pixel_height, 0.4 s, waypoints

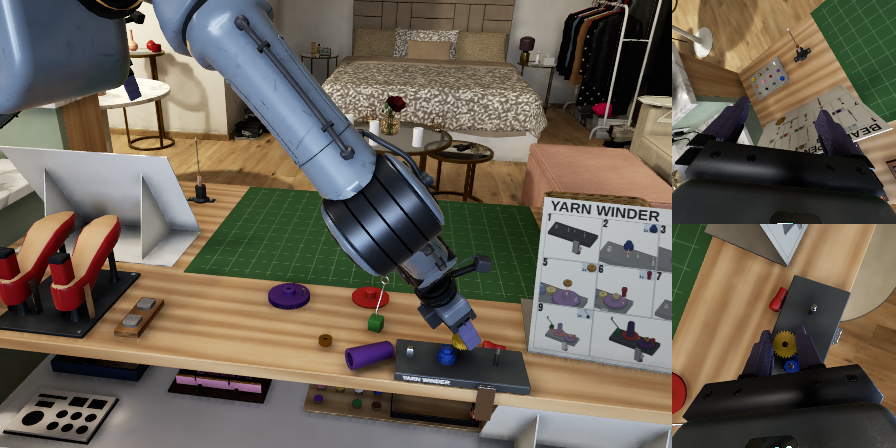R 247 597 798, 50 84 21, 38 0 -93, 33. L -497 251 1296, 0 83 56, 62 45 -65, 94. Base. Camera 661, 1 43 90, 100 -2 0

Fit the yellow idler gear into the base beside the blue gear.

R465336061500500500467 L123080411500500500500 B500500500
